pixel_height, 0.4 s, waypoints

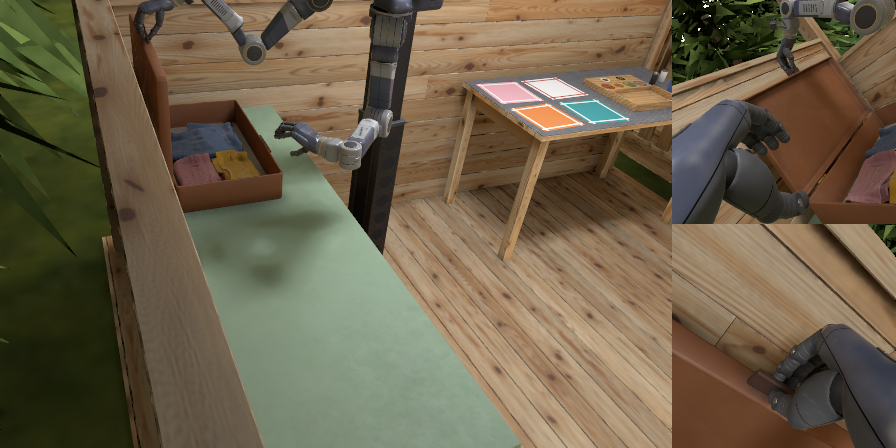R -579 648 1937, -26 96 -10, -88 -28 -38, 4, tips 16 38 123, 21 56 125, 4 57 125, -12 58 121, -27 54 109. L -78 843 1616, -65 64 41, 54 77 -34, 55, tips 15 -12 124, 21 -82 125, 4 -82 125, -12 -82 121, -27 -81 111. Base. Camera 1165, 5 58 82, 100 -9 0

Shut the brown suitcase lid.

R154036510498500498496t501515494i499492497m501496498r500499500l499499500 L287142322500500500501t500500500i500500500m500500500r499500500l499497498 B500500500
